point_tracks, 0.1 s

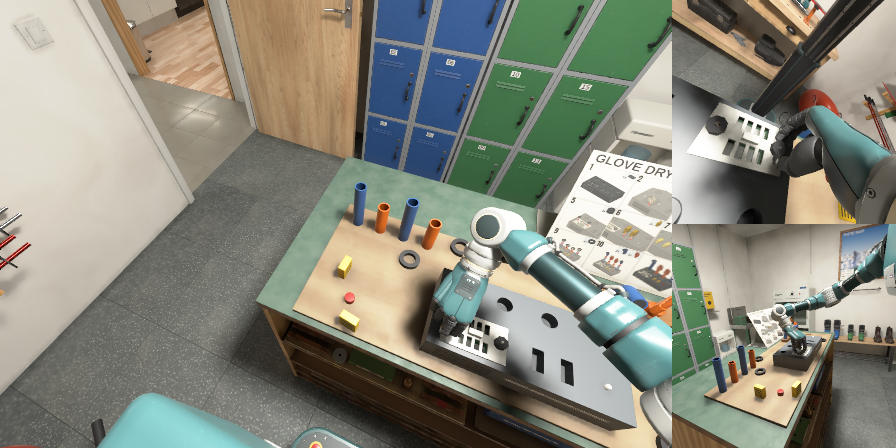R 243 203 637, 0 62 79, -56 65 -51, 18, tips 14 30 125, 24 64 126, 6 62 126, -9 40 66, -22 39 59. Base. Camera 732, 0 -62 -79
0: (471.1, 295.4, 0.542)
1: (454.5, 312.7, 0.646)
2: (447.8, 327.8, 0.627)
3: (0.014, 0.030, 0.125)
4: (0.024, 0.064, 0.126)
5: (0.006, 0.062, 0.126)
6: (-0.009, 0.040, 0.066)
7: (-0.022, 0.039, 0.059)
base: (0.000, 0.000, 0.000)

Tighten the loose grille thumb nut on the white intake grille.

0: (472.1, 295.7, 0.542)
1: (455.6, 317.6, 0.640)
2: (448.1, 323.4, 0.633)
3: (0.016, 0.041, 0.122)
4: (0.023, 0.055, 0.124)
5: (0.006, 0.057, 0.124)
6: (-0.009, 0.040, 0.064)
7: (-0.021, 0.039, 0.057)
